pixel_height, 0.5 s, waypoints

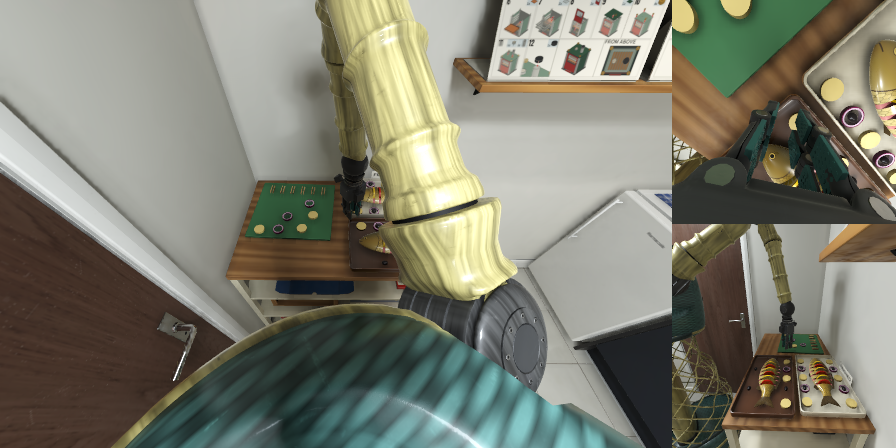R 61 679 627, 0 100 1, 86 -1 51, 25. Base. Head -40 51. Camera 789, 0 77 64, 100 0 0

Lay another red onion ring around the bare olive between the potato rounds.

R312192102500562501500 B500500500
